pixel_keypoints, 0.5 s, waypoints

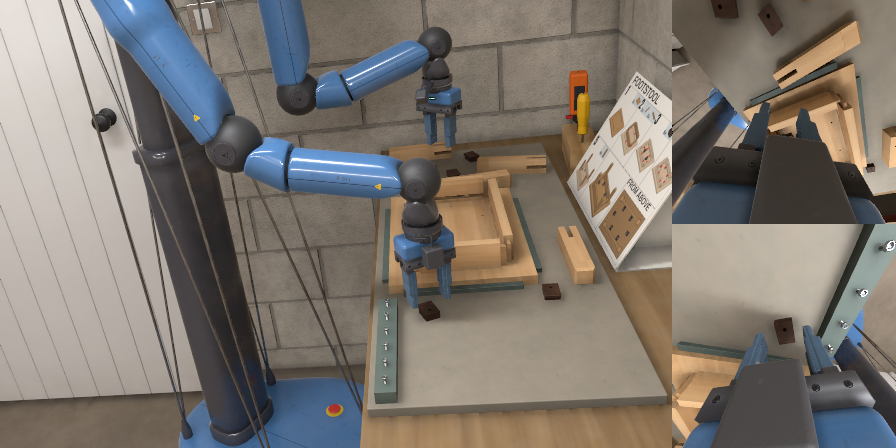R 166 126 1252, 14 88 45, -94 25 -21, 52. L 247 -198 1641, 13 89 44, 75 20 -63, 40. Base. Camera 753, -13 -89 -44

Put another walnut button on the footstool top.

R587537510607615509575630510 L600299500614375500593371500 B500500500
